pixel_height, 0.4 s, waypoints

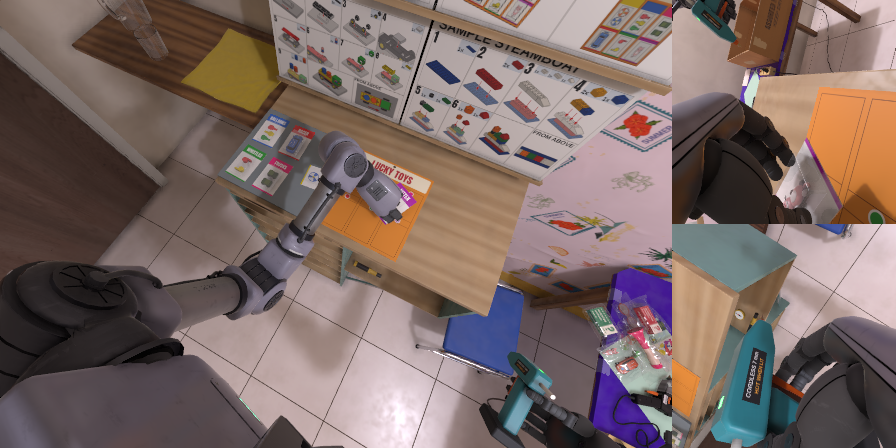R 352 602 -100, -79 2 61, 8 99 8, 44, tips 15 20 124, 23 79 125, 5 79 125, -13 72 122, -33 73 109. L 131 668 309, 40 87 27, -55 0 83, 35, tips 15 -20 125, 23 -72 125, 5 -68 126, -12 -43 55, -28 -40 51. Base. Camera 744, 0 93 36, 100 0 0

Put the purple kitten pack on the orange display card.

R524390142500499500496t500501500i500497500m500498500r500500500l499500500 L385204076500500500485t501485497i500506499m500510496r500501501l500501501 B450456440
